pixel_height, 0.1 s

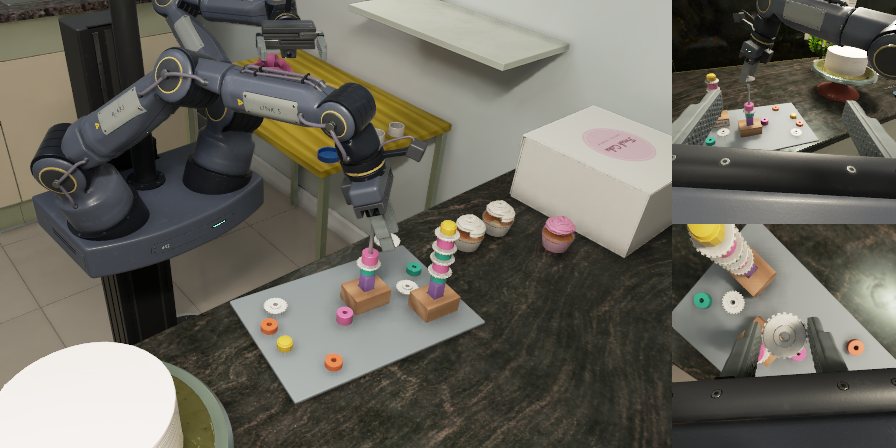R 122 588 822, 37 92 -7, -18 0 -98, 42. L -60 435 1219, 17 7 -98, -99 1 -17, 110. Camera 786, 3 57 82, 100 -6 0

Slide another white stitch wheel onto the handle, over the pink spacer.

R384212222500500500490 L293053352500500500500
